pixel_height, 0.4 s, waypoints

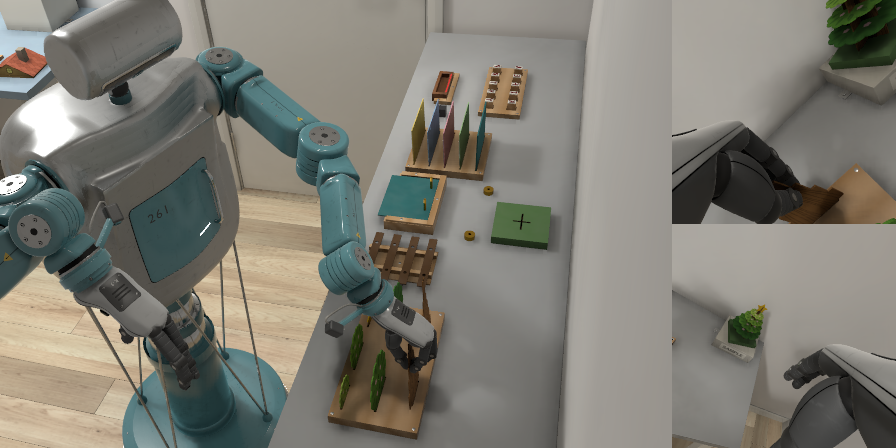R -295 743 613, 0 100 0, 81 0 -59, 96, tips 15 -12 123, 21 106 124, 4 106 125. L 43 1021 793, 0 100 0, -96 0 28, 0, tips 15 -39 124, 20 -51 125, 4 -51 125. Base. Camera 1133, -6 66 75, 100 8 0

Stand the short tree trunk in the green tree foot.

L420348143500499500500t502484494i500510496m500507497 B500500500
